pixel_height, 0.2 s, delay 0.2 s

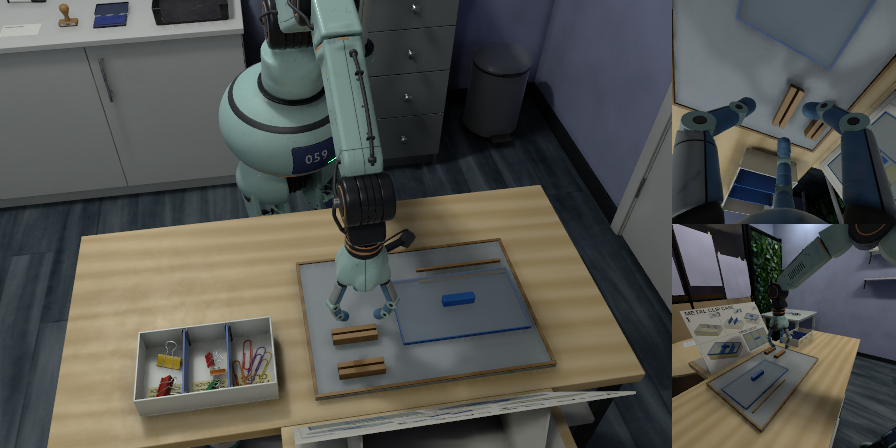R 37 895 681, -1 100 0, 7 0 -100, 57, tips 0 -44 147, 28 16 147, -29 17 147. Base. Camera 982, 0 72 70, 100 1 0

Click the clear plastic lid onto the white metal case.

R416292084500494500483t500512499i491495498m509495498 B500500500
